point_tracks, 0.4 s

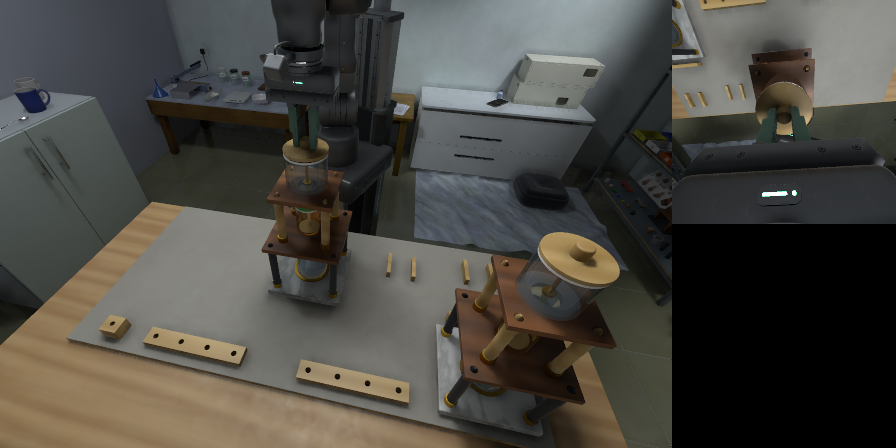R -55 -151 555, -2 74 68, -98 -15 14, 19. Base. Camera 655, 2 -74 -67
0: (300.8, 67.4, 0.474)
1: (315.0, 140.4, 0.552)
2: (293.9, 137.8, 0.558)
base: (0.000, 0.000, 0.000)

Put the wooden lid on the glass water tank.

0: (300.8, 69.0, 0.476)
1: (323.6, 142.6, 0.552)
2: (285.5, 138.0, 0.562)
